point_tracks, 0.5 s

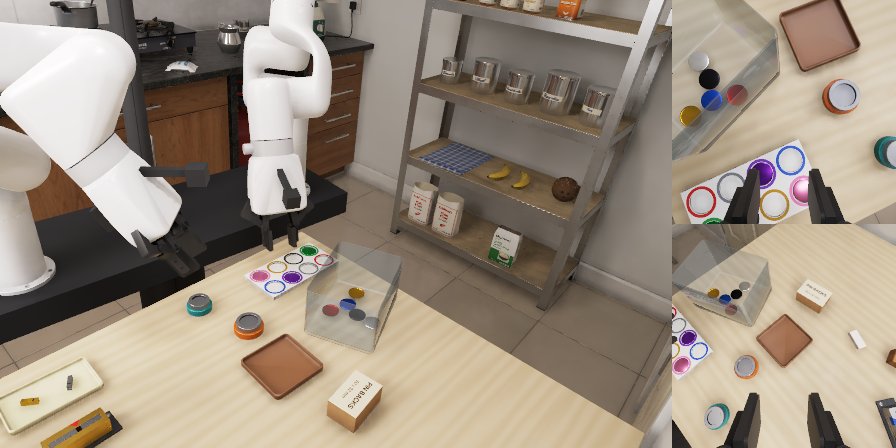R -212 37 702, 52 72 46, 2 53 -85, 37. L -104 21 936, 6 97 22, -92 14 -36, 38. Camera 1399, 7 -85 -52
0: (121.7, 184.9, 0.647)
1: (188.0, 238.3, 0.726)
2: (178.4, 261.7, 0.678)
10: (273.5, 170.2, 0.909)
11: (264.1, 236.7, 0.925)
12: (293.9, 232.1, 0.946)

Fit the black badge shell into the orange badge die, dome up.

0: (121.8, 185.1, 0.647)
1: (188.0, 238.5, 0.726)
2: (178.4, 261.8, 0.678)
10: (331.6, 180.7, 0.861)
11: (321.2, 250.6, 0.878)
12: (350.9, 245.0, 0.900)
